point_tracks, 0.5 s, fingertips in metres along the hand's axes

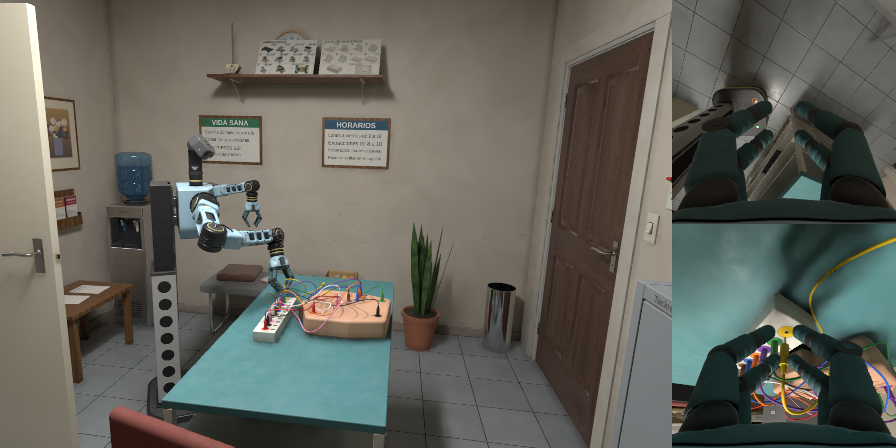R -221 266 1797, 20 96 -20, 86 -7 50, 17, tips 19 -16 131, 19 17 131, -19 11 130, -19 -11 131. L -484 -1 2488, -6 96 28, 93 -5 36, 24, tips 19 20 131, 19 -20 131, -19 -20 131, -19 21 132. Base. Camera 693, 2 -98 -19
0: (277.0, 258.7, 1.821)
1: (277.7, 287.5, 1.788)
2: (286.0, 286.2, 1.807)
3 thumb: (0.019, -0.016, 0.131)
4 index: (0.019, 0.017, 0.131)
5 middle: (-0.019, 0.011, 0.130)
6 ring: (-0.019, -0.011, 0.131)
10: (251.1, 202.5, 2.454)
11: (254.8, 222.6, 2.496)
12: (247.2, 223.0, 2.480)
13 thumb: (0.019, 0.020, 0.131)
14 index: (0.019, -0.020, 0.131)
15 middle: (-0.019, -0.020, 0.131)
16 ring: (-0.019, 0.021, 0.132)
base: (0.000, 0.000, 0.000)

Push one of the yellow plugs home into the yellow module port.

0: (278.7, 260.4, 1.827)
1: (278.5, 289.2, 1.792)
2: (286.7, 288.2, 1.811)
5 middle: (-0.019, -0.002, 0.124)
6 ring: (-0.019, 0.002, 0.125)
10: (251.2, 202.6, 2.454)
11: (254.9, 222.6, 2.496)
12: (247.3, 223.0, 2.480)
16 ring: (-0.019, 0.020, 0.132)
